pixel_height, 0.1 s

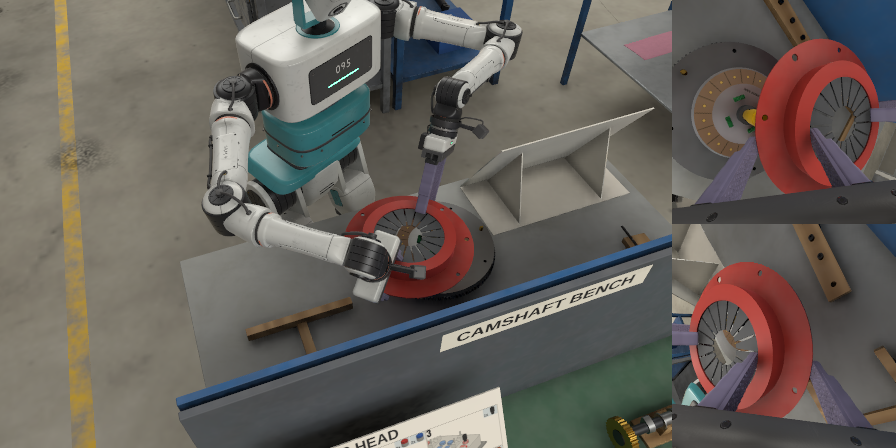R 62 1008 724, 20 86 46, -38 51 -77, 76. L 160 1008 931, -21 86 -45, -36 -50 -79, 76. Base. Camera 1203, -4 75 66, 100 5 0

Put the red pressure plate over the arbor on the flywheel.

R391269206502499497489 L423200206497501500489 B486499562
